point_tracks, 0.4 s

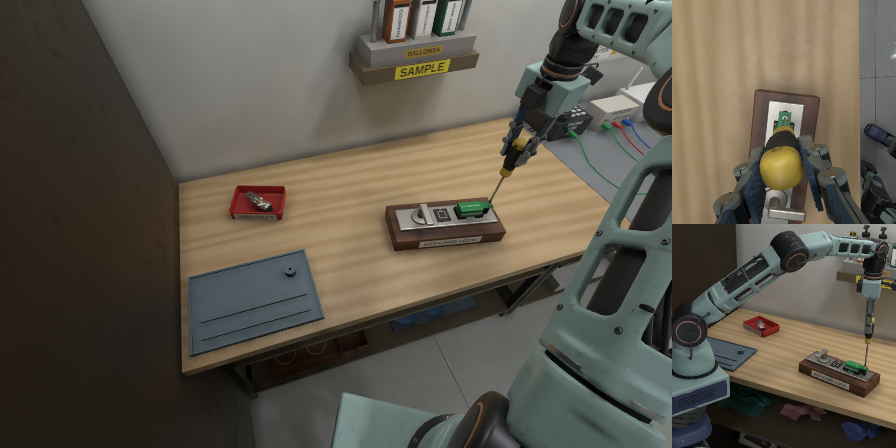R 405 -163 737, 1 61 79, 48 69 -54, 31. Base. Head 12 51. Camera 735, 0 -63 -78
0: (541.0, 102.4, 0.642)
1: (506.6, 144.2, 0.751)
2: (524.1, 157.2, 0.723)
base: (0.000, 0.000, 0.000)
head: (0.210, 0.891)

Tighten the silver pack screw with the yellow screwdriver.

0: (538.0, 102.7, 0.649)
1: (514.2, 148.4, 0.748)
2: (513.5, 153.8, 0.736)
head: (0.208, 0.890)
